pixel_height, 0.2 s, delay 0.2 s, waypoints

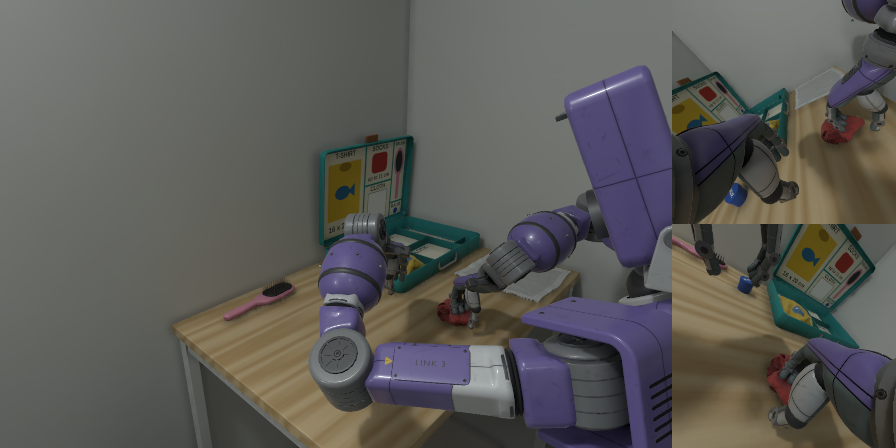R 290 544 882, -2 100 7, -27 -7 96, 44, tips 15 18 124, 21 77 125, 4 76 125, -13 77 122. L 128 459 896, 8 98 15, -46 17 -87, 39, tips 15 -20 124, 21 -74 125, 4 -74 125, -13 -75 122. Base. Camera 581, -1 33 94, 100 2 0

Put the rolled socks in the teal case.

R462306060495500498509t501495500i500505500m500506500r500506500 L395281123500500500501t500500500i500501500m500500500r500500500 B500500500
